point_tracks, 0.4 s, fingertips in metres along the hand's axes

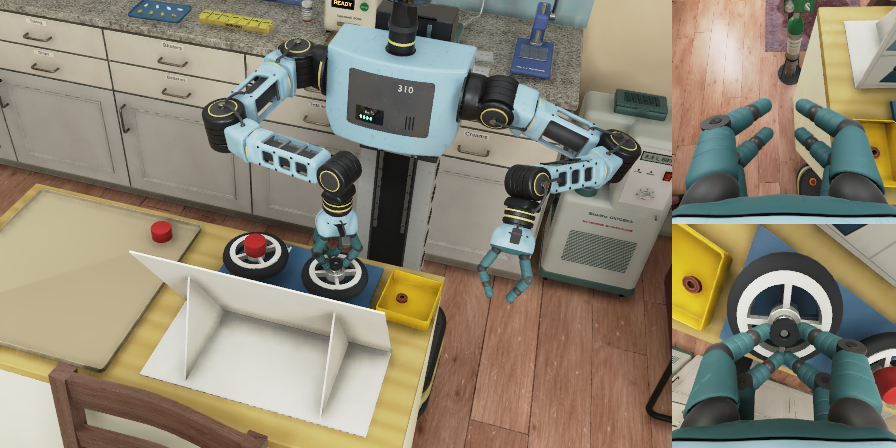R -3 70 1488, -4 76 65, -98 11 -19, 22, tips 18 -18 130, 19 20 131, -19 4 130, -19 -6 130. L 319 134 1369, -24 97 2, -95 -24 22, 24, tips 19 20 130, 19 -21 131, -19 -20 131, -19 20 131. Base. Camera 1112, 4 -76 -64
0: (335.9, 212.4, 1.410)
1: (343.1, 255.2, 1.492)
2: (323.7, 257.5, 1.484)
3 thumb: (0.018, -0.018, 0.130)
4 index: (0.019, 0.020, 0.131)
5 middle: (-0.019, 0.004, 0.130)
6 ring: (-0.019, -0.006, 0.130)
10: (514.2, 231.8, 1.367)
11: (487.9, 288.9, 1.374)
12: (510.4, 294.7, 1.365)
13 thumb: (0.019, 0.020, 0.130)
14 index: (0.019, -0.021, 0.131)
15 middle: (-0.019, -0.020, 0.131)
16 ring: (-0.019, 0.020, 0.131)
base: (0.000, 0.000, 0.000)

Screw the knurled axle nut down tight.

0: (339.7, 212.5, 1.410)
1: (343.2, 257.4, 1.486)
2: (330.8, 255.2, 1.490)
3 thumb: (0.018, 0.003, 0.121)
4 index: (0.019, -0.013, 0.114)
5 middle: (-0.019, -0.025, 0.109)
6 ring: (-0.019, 0.023, 0.110)
10: (514.2, 231.6, 1.367)
11: (487.8, 288.7, 1.374)
12: (510.5, 294.6, 1.365)
16 ring: (-0.019, 0.021, 0.131)
